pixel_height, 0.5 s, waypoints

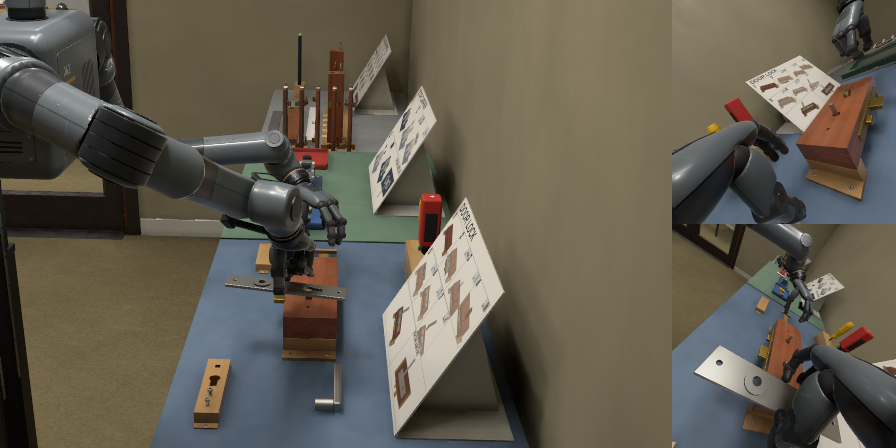R -71 687 1423, -1 100 -3, 30 4 95, 22, tips 17 20 108, 26 71 109, 6 45 63, -13 42 57. L -15 737 1773, 17 93 -32, -75 33 57, 64, tips 17 -6 124, 27 -87 125, 6 -87 124, -13 -40 67. Base. Camera 826, 1 37 93, 100 -3 0

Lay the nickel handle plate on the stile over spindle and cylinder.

R298269140499567498485t502511497i499490496m500500501r500500500 L320239089500500500501t500500500i500500500m500500500r500500500 B500500500
